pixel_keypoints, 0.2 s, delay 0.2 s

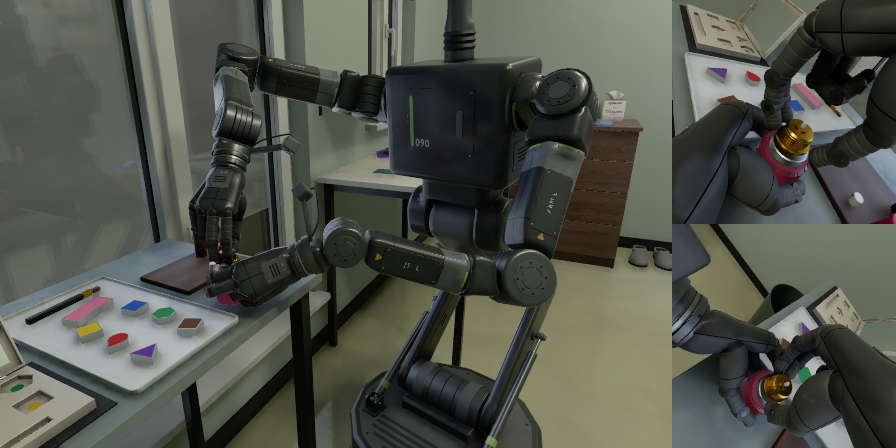R -180 46 752, -3 95 32, -14 31 -94, 32, tips 15 23 124, 24 70 125, 6 70 125, -10 40 66, -22 39 59. L -192 96 777, -70 28 66, 61 -26 75, 36, tips 16 -20 124, 24 -68 125, 7 -73 125, -11 -43 56, -22 -42 51. Base. Camera 369, -2 -95 -32

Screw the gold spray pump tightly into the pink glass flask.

R387434501389532494394546504t500500500i500500500m500500500r500500500l500500499 L430559500399575493380588507t500477494i499508498m499514496r500500500l501500500 B500500500
